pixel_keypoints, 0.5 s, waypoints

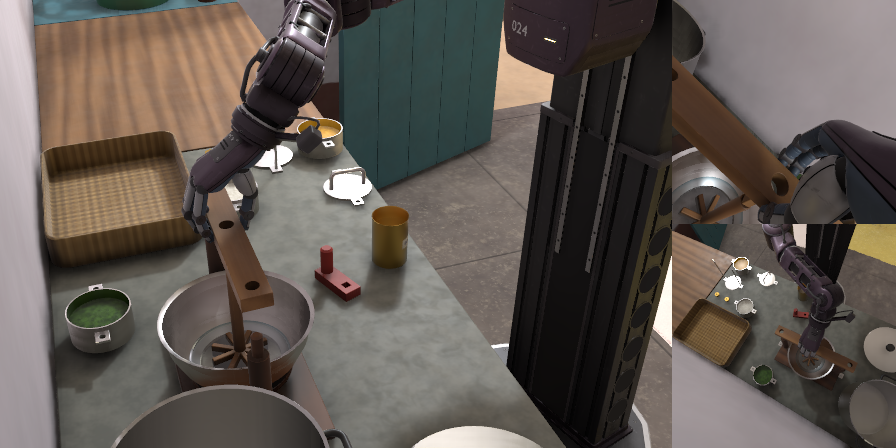R -133 3 981, 2 83 55, -93 22 -31, 30, tips 12 18 104, 20 61 105, 4 60 105, -10 60 103, -22 55 91. Base. Camera 782, -1 -84 -55

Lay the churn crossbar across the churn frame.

R387416524407537520380545525t504541480i497476492m500487495r501491497l499500500 B500500500
